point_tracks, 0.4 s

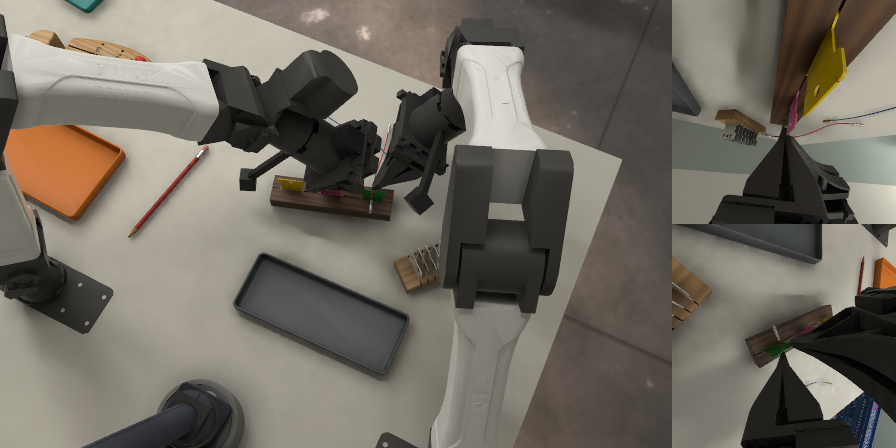R 57 -54 849, -57 33 75, -80 -41 -43, 0. L 26 -47 850, 69 36 62, 15 -92 37, 0. Camera 815, -4 -39 -92
0: (439.2, 145.2, 0.759)
1: (382.9, 186.1, 0.853)
2: (371.4, 179.7, 0.845)
10: (288.0, 149.6, 0.776)
11: (355.0, 181.6, 0.854)
12: (352.9, 194.9, 0.847)

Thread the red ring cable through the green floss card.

0: (439.4, 145.4, 0.759)
1: (387.4, 188.6, 0.857)
2: (367.2, 177.5, 0.841)
10: (288.0, 149.6, 0.776)
11: (355.1, 181.5, 0.854)
12: (353.0, 194.8, 0.847)
